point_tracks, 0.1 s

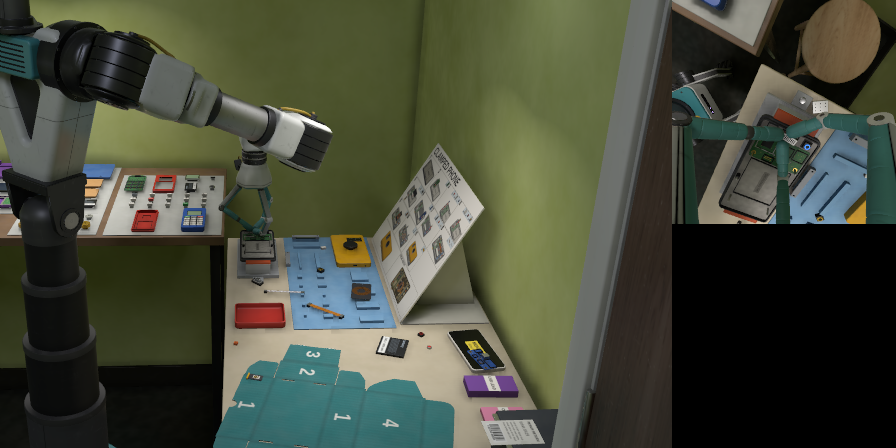R -203 38 2061, -5 92 40, 100 2 8, 6, tips 0 -7 166, 9 5 167, -11 4 167. Base. Camera 1677, 4 -92 -39
0: (253.0, 193.0, 2.013)
1: (247.3, 238.2, 2.060)
2: (258.0, 238.4, 2.062)
3: (0.000, -0.007, 0.166)
4: (0.009, 0.005, 0.167)
5: (-0.011, 0.004, 0.167)
base: (0.000, 0.000, 0.000)

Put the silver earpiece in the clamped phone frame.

0: (253.1, 193.1, 2.013)
1: (247.2, 238.3, 2.060)
2: (258.3, 238.5, 2.062)
3: (0.000, -0.008, 0.166)
4: (0.010, 0.006, 0.167)
5: (-0.012, 0.004, 0.167)
